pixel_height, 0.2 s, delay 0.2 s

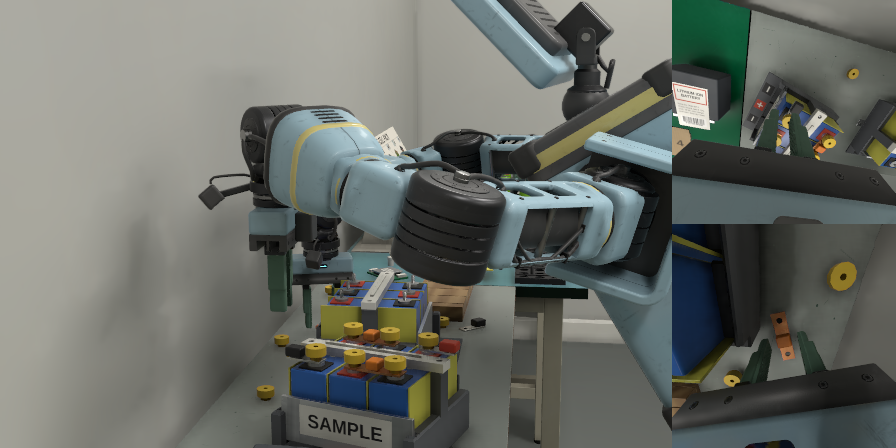R -34 486 1639, 0 100 0, -99 0 -11, 38. L -74 308 1136, 0 100 0, 19 0 98, 16. Base. Camera 511, 0 18 98, 100 2 0

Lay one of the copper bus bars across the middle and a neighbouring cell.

R321323018499500500500 L281298203 B500500500
